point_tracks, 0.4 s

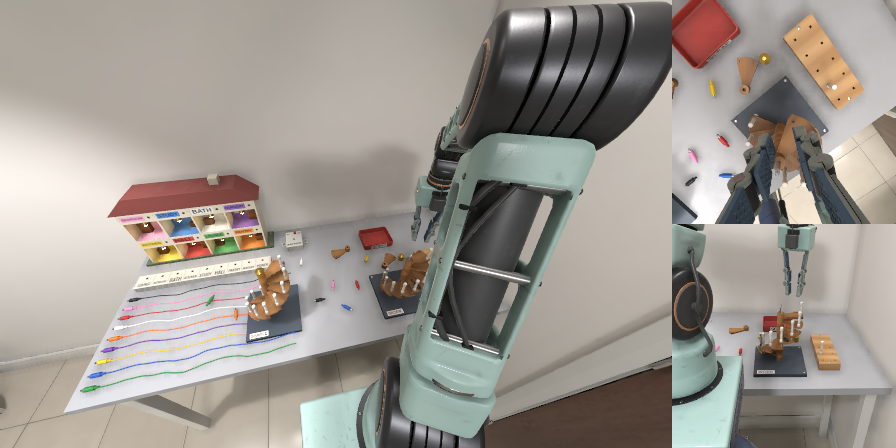R 259 31 680, 0 74 67, 98 13 -15, 24. Base. Camera 729, 0 -74 -67
0: (431.8, 201.4, 0.600)
1: (412.9, 232.3, 0.684)
2: (428.0, 234.3, 0.677)
base: (0.000, 0.000, 0.000)

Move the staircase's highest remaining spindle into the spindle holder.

0: (446.8, 207.5, 0.577)
1: (425.5, 238.6, 0.661)
2: (441.4, 241.4, 0.652)
